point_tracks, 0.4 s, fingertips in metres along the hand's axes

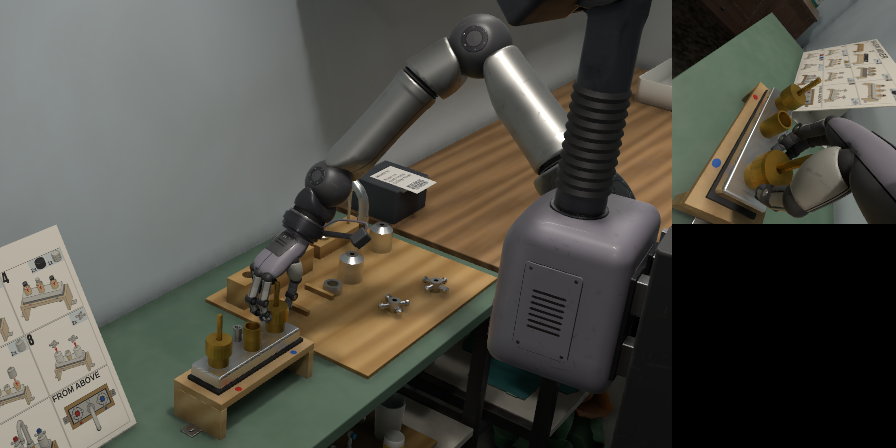R -89 125 1539, -7 89 45, -77 24 -59, 30, tips 12 17 104, 21 60 105, 6 60 106, -8 35 48. Base. Camera 928, 7 -89 -45
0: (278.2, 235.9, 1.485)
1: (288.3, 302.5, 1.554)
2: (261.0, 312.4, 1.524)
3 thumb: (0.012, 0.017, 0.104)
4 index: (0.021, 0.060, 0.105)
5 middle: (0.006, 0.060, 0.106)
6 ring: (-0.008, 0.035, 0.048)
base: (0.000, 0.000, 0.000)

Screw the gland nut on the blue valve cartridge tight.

0: (278.9, 235.3, 1.484)
1: (286.4, 305.0, 1.545)
2: (263.9, 308.5, 1.531)
3 thumb: (0.018, 0.040, 0.097)
4 index: (0.018, 0.048, 0.102)
5 middle: (0.005, 0.047, 0.101)
6 ring: (-0.008, 0.036, 0.047)
